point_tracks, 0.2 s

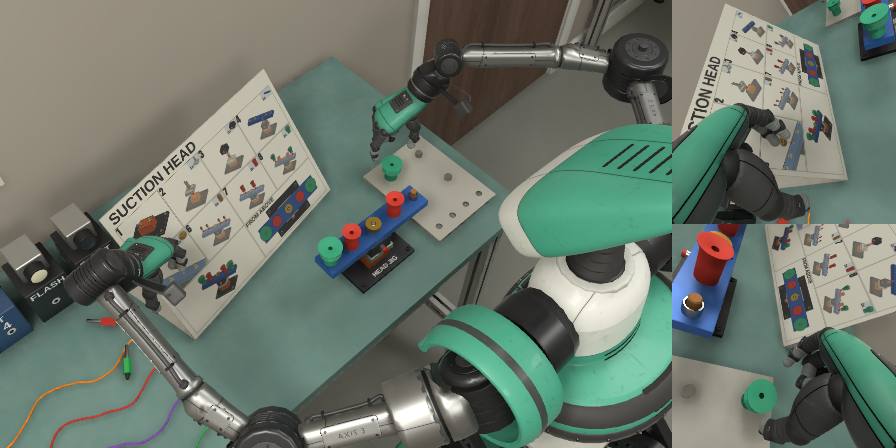R 115 -149 1486, 0 56 83, -92 33 -22, 43, tips 15 7 124, 15 86 125, 6 44 74, -10 40 66, -21 39 59. L -274 98 1198, 0 55 83, -29 80 -53, 65, tips 15 -7 125, 24 -87 126, 7 -87 125, -10 -41 66, -21 -39 59. Base. Camera 2099, -1 -56 -83
0: (396.3, 107.3, 1.386)
1: (406.4, 143.6, 1.492)
2: (378.2, 153.2, 1.479)
3: (0.015, 0.007, 0.124)
4: (0.015, 0.086, 0.125)
5: (0.006, 0.044, 0.074)
6: (-0.010, 0.040, 0.066)
7: (-0.021, 0.039, 0.059)
10: (149.7, 244.5, 1.099)
11: (154.4, 306.5, 1.176)
12: (175.8, 262.2, 1.221)
13: (0.015, -0.007, 0.125)
14: (0.024, -0.087, 0.126)
15: (0.007, -0.087, 0.125)
16: (-0.010, -0.041, 0.066)
17: (-0.021, -0.039, 0.059)
base: (0.000, 0.000, 0.000)

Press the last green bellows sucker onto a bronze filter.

0: (395.1, 112.8, 1.401)
1: (404.1, 149.2, 1.507)
2: (378.4, 157.9, 1.494)
3: (0.015, 0.011, 0.124)
4: (0.015, 0.081, 0.125)
5: (0.006, 0.044, 0.073)
10: (149.8, 244.5, 1.099)
11: (154.4, 306.5, 1.176)
12: (175.9, 262.1, 1.221)
15: (0.007, -0.086, 0.125)
